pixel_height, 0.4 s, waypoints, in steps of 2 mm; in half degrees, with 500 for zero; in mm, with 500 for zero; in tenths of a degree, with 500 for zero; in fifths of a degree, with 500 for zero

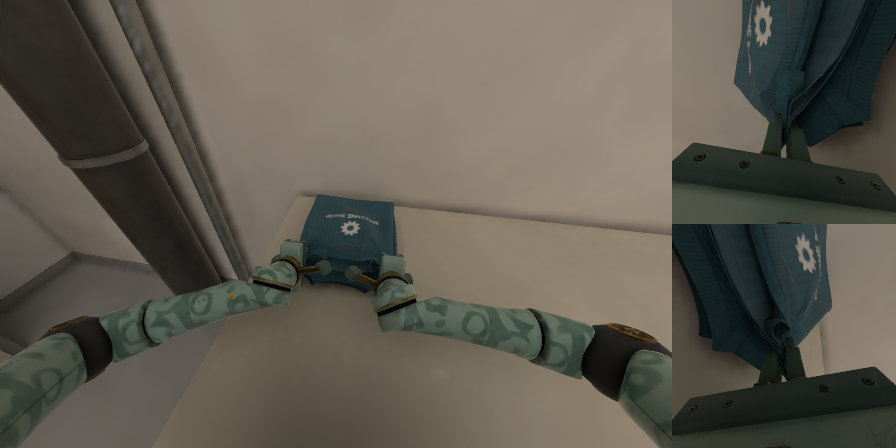R 131 457 377, 13 50 85, 9 -87 49, 8. L -88 457 419, 14 50 85, -8 87 -50, 8. Base. Head 7 40. Camera 1339, 0 64 77, 100 0 0

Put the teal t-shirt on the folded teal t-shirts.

R385269440499500499516 L302256440500500500516 B500500500 E501500
